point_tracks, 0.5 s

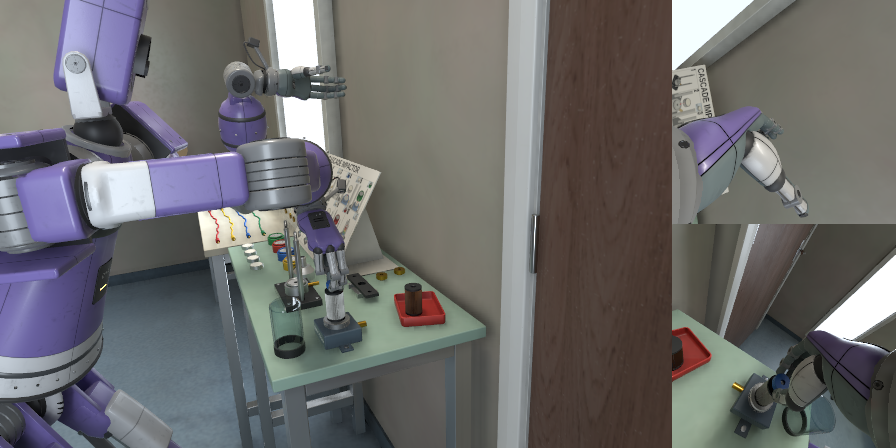R -5 109 882, 8 96 28, 31 24 -92, 19, tips 15 30 124, 23 64 125, 6 64 124, -10 43 56. L -6 -353 1104, 95 -2 -31, -31 1 -95, 96, tips 15 12 123, 21 -106 124, 4 -106 125, -13 -107 122. Base. Camera 473, -8 -96 -28
0: (326.7, 220.2, 0.848)
1: (329.2, 276.8, 0.900)
2: (335.6, 284.1, 0.864)
3: (0.015, 0.030, 0.124)
4: (0.023, 0.064, 0.125)
5: (0.006, 0.064, 0.124)
6: (-0.010, 0.043, 0.056)
10: (286.5, 81.1, 1.141)
11: (324.6, 67.9, 1.049)
12: (339.9, 82.1, 1.159)
13: (0.015, 0.012, 0.123)
14: (0.021, -0.106, 0.124)
15: (0.004, -0.106, 0.125)
16: (-0.013, -0.107, 0.122)
base: (0.000, 0.000, 0.000)

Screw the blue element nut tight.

0: (327.5, 220.5, 0.847)
1: (329.1, 276.9, 0.900)
2: (336.0, 284.8, 0.862)
3: (0.015, 0.028, 0.124)
4: (0.023, 0.065, 0.125)
5: (0.006, 0.066, 0.124)
10: (286.4, 81.0, 1.140)
11: (324.6, 67.7, 1.048)
12: (339.8, 81.9, 1.158)
